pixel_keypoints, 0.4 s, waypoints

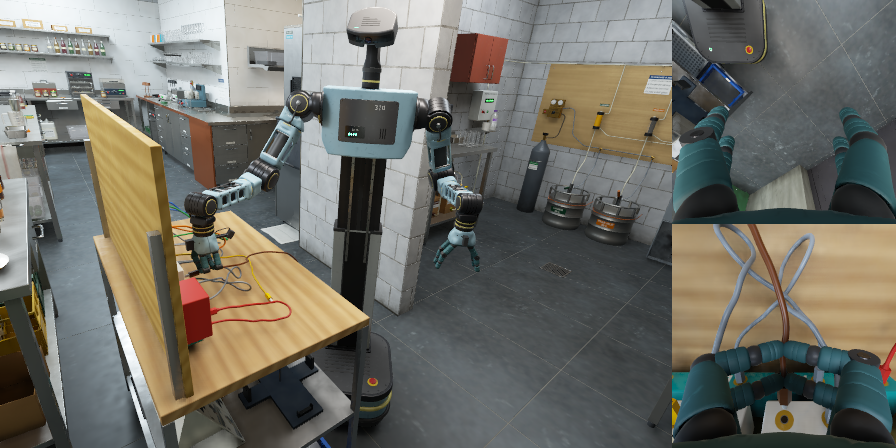R -391 149 1106, -6 92 40, 62 35 -71, 0, tips 19 -6 109, 19 6 108, -19 7 109, -19 -7 108. L 412 137 1244, -5 92 39, 100 8 -5, 112, tips 19 66 131, 19 -66 131, -19 -66 131, -19 66 131. Base. Camera 1540, 5 -92 -39

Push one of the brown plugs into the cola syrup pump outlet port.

R366517496368569497371573497t500514486i500480480m500480479r500520480 Lt500500500r500500500 B500500500
